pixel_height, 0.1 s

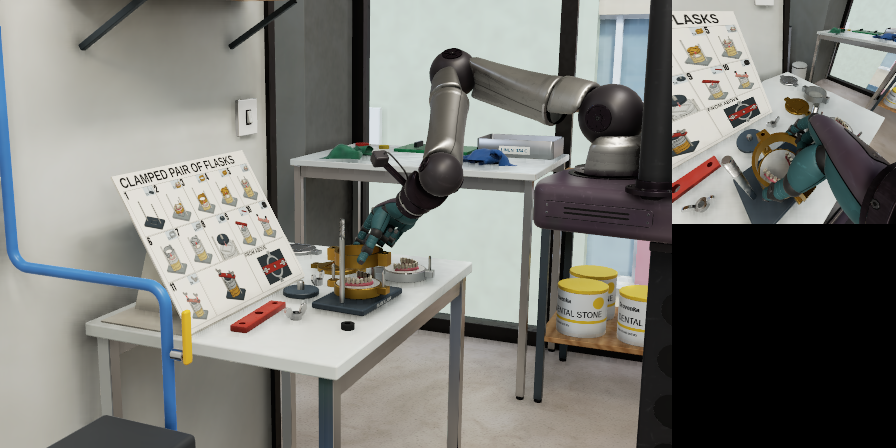R 44 379 1578, -56 83 -4, -8 -1 100, 60, tips 15 -5 125, 14 95 125, 6 45 63, -10 43 56, -22 42 51. Camera 482, 0 20 98, 100 0 0

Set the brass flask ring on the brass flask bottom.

R358253095500501501485t501517502i502481501m500500501r500499500l501500501
